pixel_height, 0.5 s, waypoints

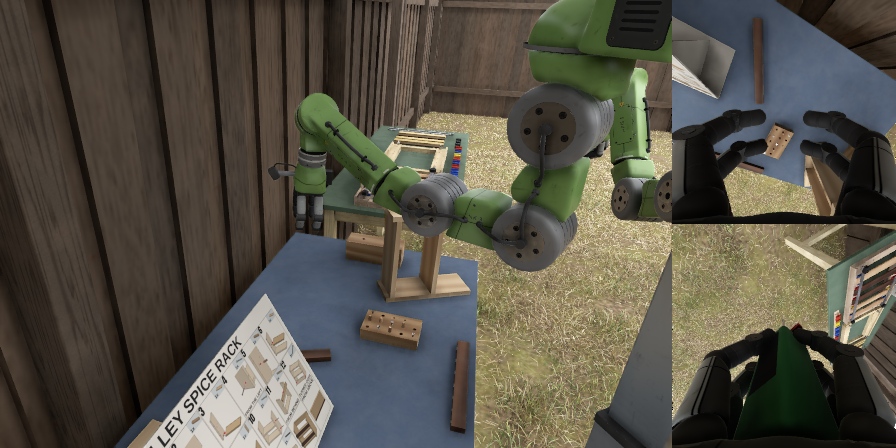R 724 366 1290, 3 84 54, -76 -34 56, 18, tips 19 -16 145, 18 18 145, -18 18 146, -18 -18 145. L -59 453 938, -10 99 6, -15 -7 99, 36, tips 18 26 131, 18 -26 130, -18 -26 131, -18 26 131. Base. Camera 790, 1 43 90, 100 -3 0

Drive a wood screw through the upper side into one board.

R579150424500500500485t498528484i501458472m501459475r501541474 L327231307457539540508t500504500i500496500m500496500r500504500 B500500500
